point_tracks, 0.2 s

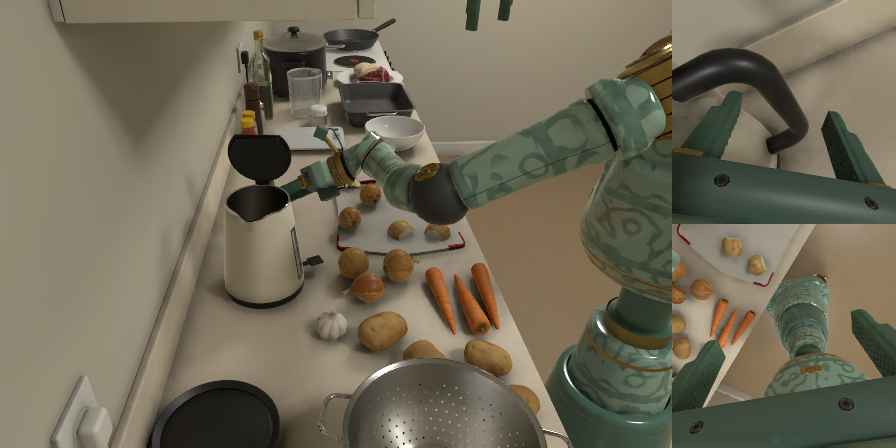R 290 -391 1026, 1 85 53, 68 -39 62, 110. L -110 -57 1120, -88 38 29, 30 -2 95, 70. Camera 676, 0 -85 -53
0: (497.2, -52.9, 0.963)
1: (469.6, 23.1, 0.986)
2: (504.0, 12.6, 1.067)
10: (332.6, 171.8, 1.086)
11: (290.2, 196.2, 1.163)
12: (273.0, 194.7, 1.077)

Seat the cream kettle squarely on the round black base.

0: (497.3, -52.9, 0.963)
1: (469.7, 23.1, 0.986)
2: (504.2, 12.6, 1.067)
10: (320.1, 177.5, 1.094)
11: (278.9, 201.2, 1.172)
12: (260.9, 200.2, 1.086)
